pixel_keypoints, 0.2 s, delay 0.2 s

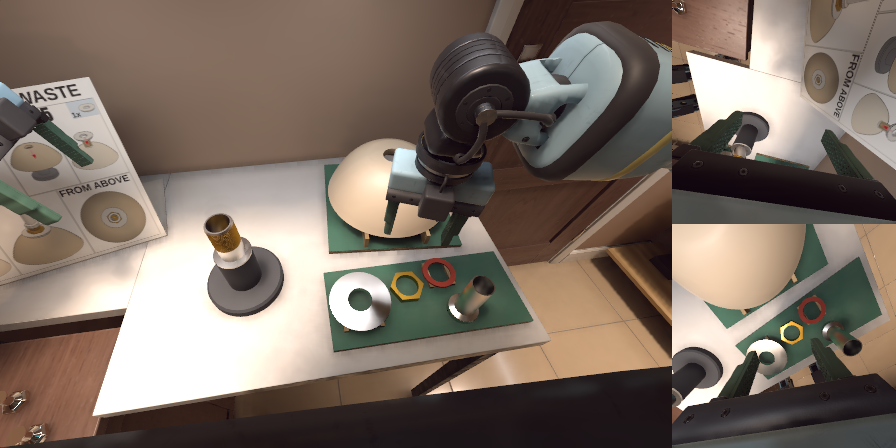R 120 9 412, -1 62 79, 97 20 -14, 72. L -390 -57 404, 25 57 78, -17 -77 61, 110. Base. Head -6 52. Camera 481, 0 -62 -78

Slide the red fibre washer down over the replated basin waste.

R640465644584525622640556602 L131329500 E499499
